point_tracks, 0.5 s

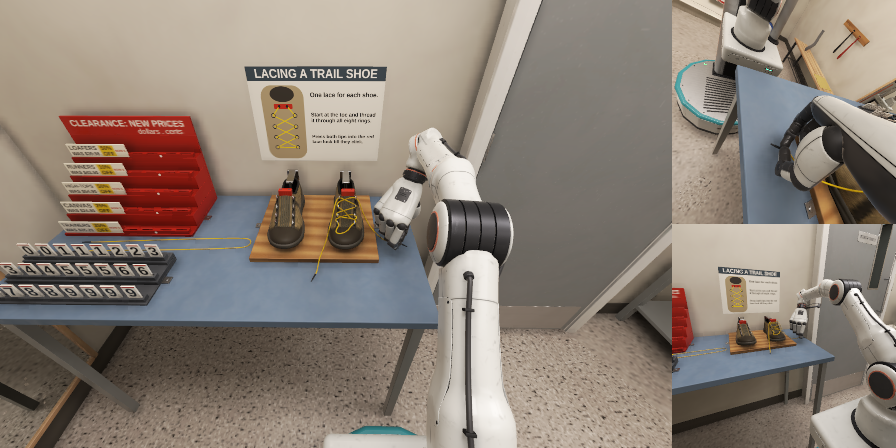R 187 61 818, 0 76 65, -60 52 -61, 0, tips 23 58 154, 26 75 157, 9 64 89, -14 60 80, -31 60 72. Base. Camera 587, 0 -78 -63
0: (403.1, 211.9, 0.740)
1: (398.0, 241.1, 0.824)
2: (395.0, 244.8, 0.812)
3: (0.023, 0.058, 0.154)
4: (0.026, 0.075, 0.157)
5: (0.009, 0.064, 0.089)
6: (-0.014, 0.060, 0.080)
7: (-0.031, 0.060, 0.072)
base: (0.000, 0.000, 0.000)

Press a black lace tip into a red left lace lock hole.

0: (395.1, 207.0, 0.687)
1: (387.7, 233.4, 0.784)
2: (390.6, 238.6, 0.772)
3: (0.028, 0.077, 0.143)
4: (0.031, 0.056, 0.145)
6: (-0.015, 0.061, 0.079)
